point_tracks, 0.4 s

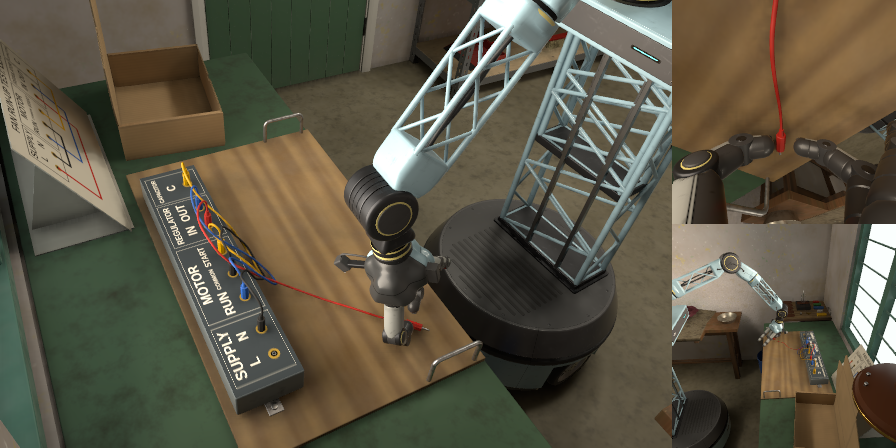R 127 162 1012, 23 69 68, 35 -71 61, 22, tips 0 -24 158, 30 125 156, 0 22 160, -30 125 157. Camera 847, 7 -70 -71
0: (398.1, 273.5, 0.930)
1: (406.1, 328.7, 0.999)
2: (412.9, 308.5, 1.025)
3: (0.000, -0.024, 0.158)
4: (0.030, 0.125, 0.156)
5: (0.000, 0.022, 0.160)
6: (-0.030, 0.125, 0.157)

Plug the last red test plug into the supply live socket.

0: (397.0, 278.0, 0.937)
1: (405.0, 332.6, 1.006)
2: (411.8, 312.5, 1.032)
3: (0.000, -0.024, 0.157)
5: (0.000, 0.023, 0.160)
